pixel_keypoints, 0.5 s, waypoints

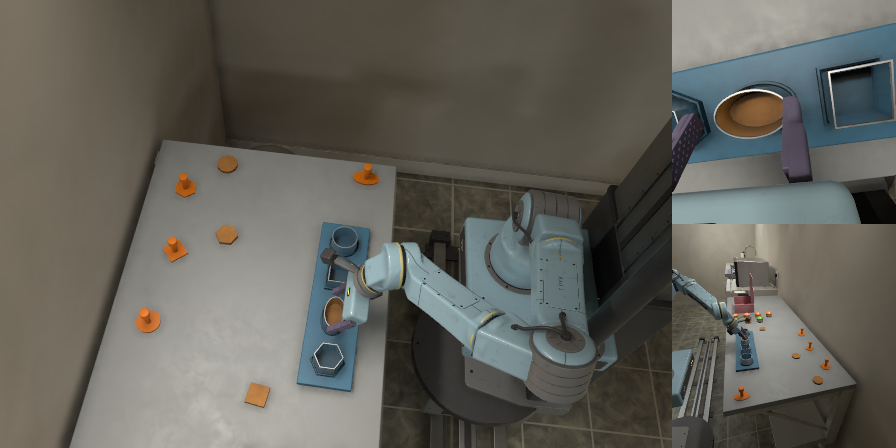R 5 143 1327, -59 35 73, 13 -85 51, 71. Base. Camera 1276, 6 -52 -85

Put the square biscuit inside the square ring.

R538577500498629501504574498
